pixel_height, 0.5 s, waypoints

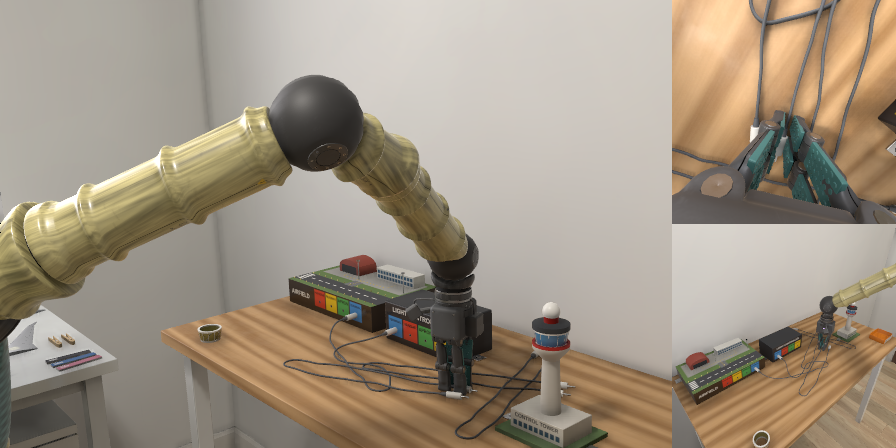R 181 577 1293, 0 100 0, 55 0 83, 10. Camera 594, -1 21 98, 100 5 0

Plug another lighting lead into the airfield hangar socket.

R452366042499500500490
